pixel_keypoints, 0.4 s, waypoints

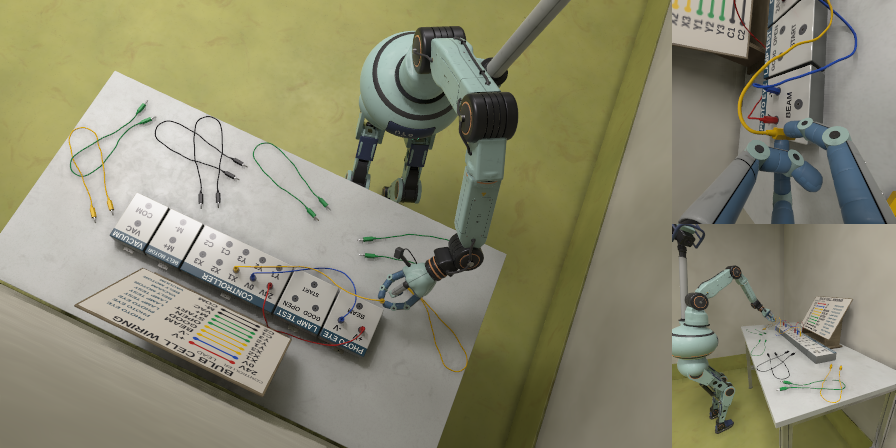R 125 198 1452, -77 53 37, 44 2 90, 17, tips 0 27 100, 11 2 143, -11 3 142. Base. Camera 1531, 11 -30 -95

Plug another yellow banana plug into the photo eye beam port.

R574579505535614504538613495i487498493m514498493 B500500500
